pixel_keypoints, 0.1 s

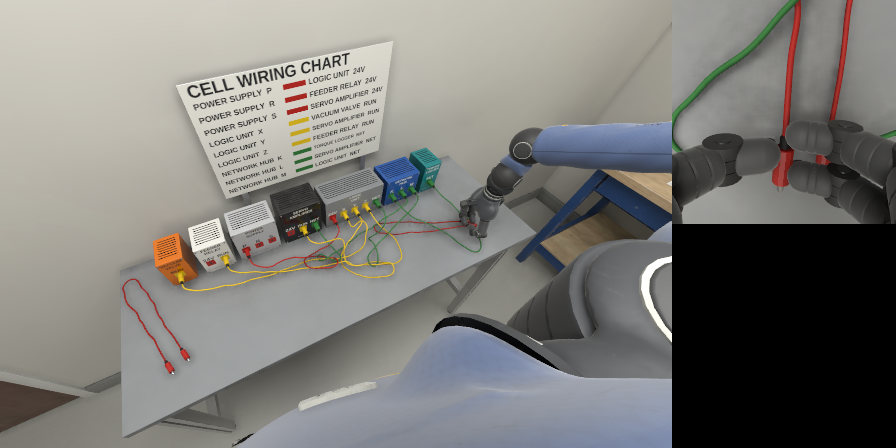R 469 6 1005, 0 53 85, -7 -84 53, 3, tips 0 -14 159, 15 10 160, -15 13 160. Base. Head -26 52. Camera 830, -1 -62 -79

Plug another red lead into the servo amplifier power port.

R648467488633500492632495487t500512493i500490494m500489495 B500500500 E500500
